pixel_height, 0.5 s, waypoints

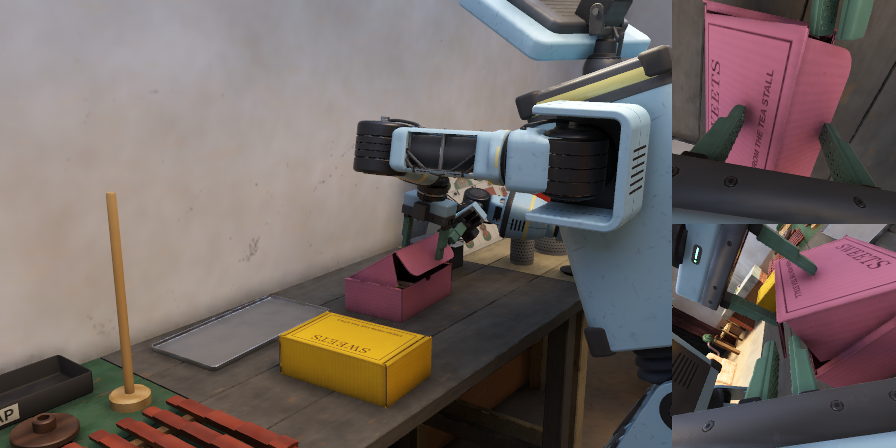R 257 442 1622, -45 21 -87, -64 59 48, 13. L 186 441 1556, -13 99 10, 78 17 -60, 77. Base. Camera 572, 0 24 97, 100 2 0

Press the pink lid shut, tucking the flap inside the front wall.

R423233130501538412501 L421248130501499500499 B500500500
